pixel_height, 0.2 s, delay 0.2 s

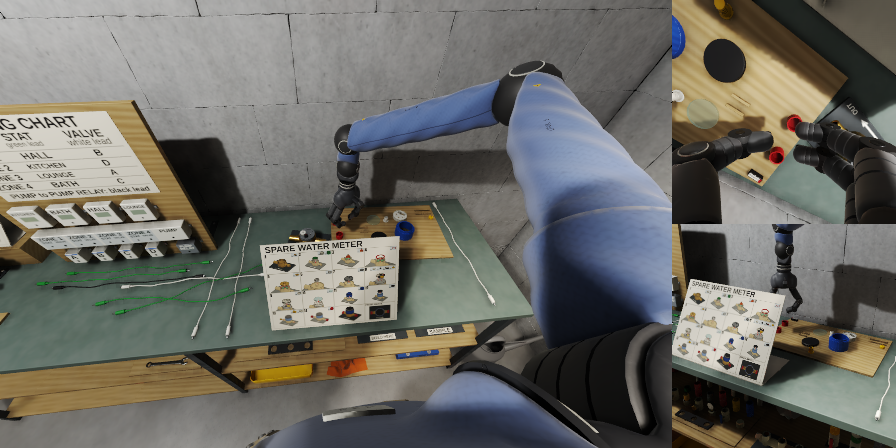R 39 714 701, 0 100 0, -83 0 -56, 23, tips 0 -24 159, 15 22 160, -15 22 160. Base. Head -16 46. Camera 824, 0 72 69, 100 0 0

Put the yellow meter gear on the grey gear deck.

R368216105500499500499t500499500i500500500m500500500 B500500500 E501500
